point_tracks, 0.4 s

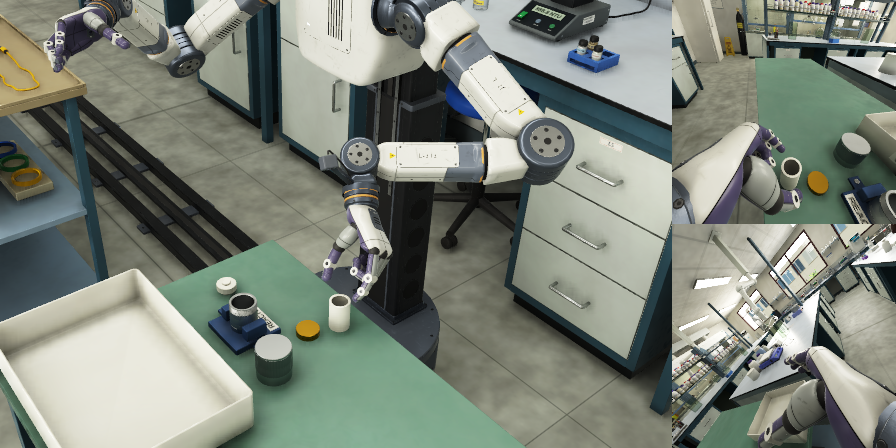R -433 -312 1381, 53 61 -59, -83 23 -50, 96, tips 15 -12 123, 21 106 124, 4 106 125, -13 107 122, -28 104 102. L 12 102 1315, -48 88 7, -69 -42 59, 39, tips 15 -10 124, 15 -83 125, 6 -44 74, -10 -40 66, -21 -39 60. Camera 1710, 2 -82 -57
0: (68.2, 16.3, 1.452)
1: (122.2, 43.0, 1.410)
2: (57.3, 51.0, 1.352)
3: (0.015, -0.012, 0.123)
4: (0.021, 0.106, 0.124)
5: (0.004, 0.106, 0.125)
6: (-0.013, 0.107, 0.122)
7: (-0.028, 0.104, 0.102)
10: (376.6, 221.1, 1.306)
11: (330.5, 275.4, 1.332)
12: (354.6, 291.8, 1.298)
13: (0.015, -0.010, 0.124)
14: (0.015, -0.083, 0.125)
15: (0.006, -0.044, 0.074)
16: (-0.010, -0.040, 0.066)
17: (-0.021, -0.039, 0.060)

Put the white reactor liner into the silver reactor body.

0: (68.2, 16.4, 1.452)
1: (122.1, 43.1, 1.410)
2: (57.3, 51.1, 1.352)
10: (375.2, 234.6, 1.307)
11: (331.4, 290.2, 1.330)
12: (350.9, 303.7, 1.302)
13: (0.015, -0.017, 0.124)
14: (0.015, -0.074, 0.125)
